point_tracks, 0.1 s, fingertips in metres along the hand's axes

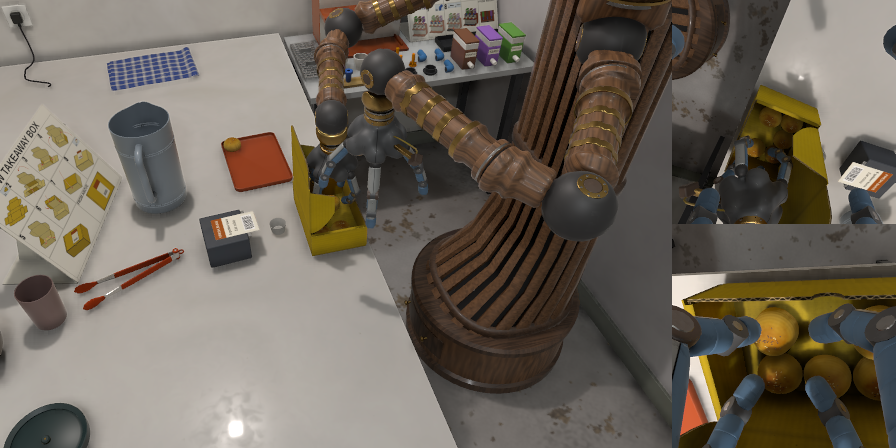R -10 -89 1542, 0 57 82, -56 68 -47, 62, tips 0 -39 179, 41 0 179, 0 42 179, -39 0 179. L 82 -87 1227, -1 68 73, -9 73 -68, 195, tips 0 109 179, 110 0 179, 0 -110 179, -110 0 179. Base. Camera 1836, 0 -72 -69
0: (331.1, 162.0, 1.443)
1: (339.7, 181.2, 1.561)
2: (322.9, 200.4, 1.522)
3 thumb: (0.000, -0.039, 0.179)
4 index: (0.041, 0.000, 0.179)
5 middle: (0.000, 0.042, 0.179)
6 ring: (-0.039, 0.000, 0.179)
10: (375.7, 140.6, 1.139)
11: (369.8, 219.0, 1.154)
12: (374.2, 152.1, 1.300)
13 thumb: (0.000, 0.109, 0.179)
14 index: (0.110, 0.000, 0.179)
15 middle: (0.000, -0.110, 0.179)
16 ring: (-0.110, 0.000, 0.179)
base: (0.000, 0.000, 0.000)

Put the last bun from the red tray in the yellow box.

0: (334.9, 152.2, 1.422)
1: (341.6, 177.5, 1.535)
2: (325.4, 194.5, 1.489)
3 thumb: (0.000, -0.040, 0.178)
4 index: (0.040, 0.000, 0.179)
5 middle: (0.000, 0.041, 0.179)
6 ring: (-0.040, 0.000, 0.179)
10: (375.6, 140.8, 1.138)
11: (369.7, 219.1, 1.153)
12: (374.1, 152.3, 1.299)
15 middle: (0.000, -0.109, 0.179)
